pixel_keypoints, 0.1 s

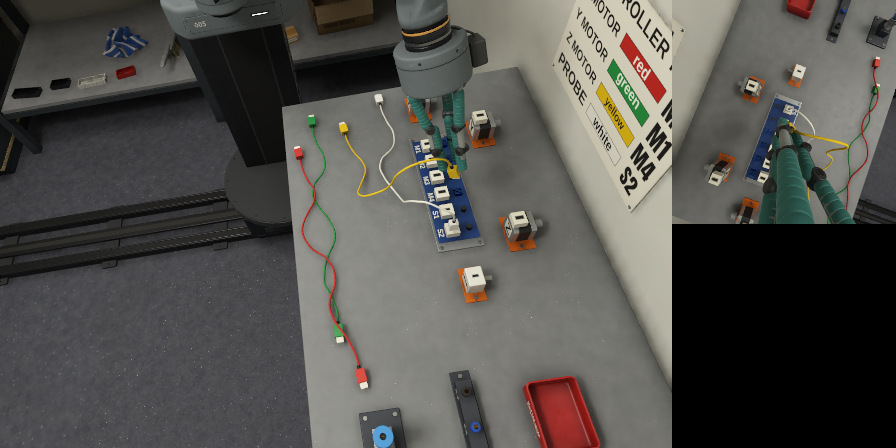R 189 -104 746, 32 72 61, -37 69 -62, 19. Camera 774, -11 -49 -86

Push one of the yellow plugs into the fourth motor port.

R614292531617384530618398537
